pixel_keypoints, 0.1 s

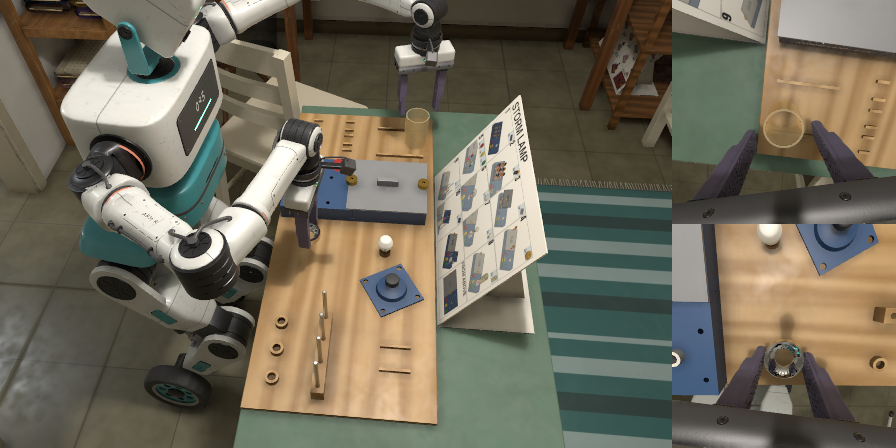R -58 16 1231, 1 65 76, -22 74 -63, 50. L 204 -289 1445, 2 64 77, -98 15 -10, 75. Base. Camera 1049, -2 -64 -77

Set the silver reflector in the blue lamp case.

R469419533477462529469494534 L586262500563328500599320500 B500500500
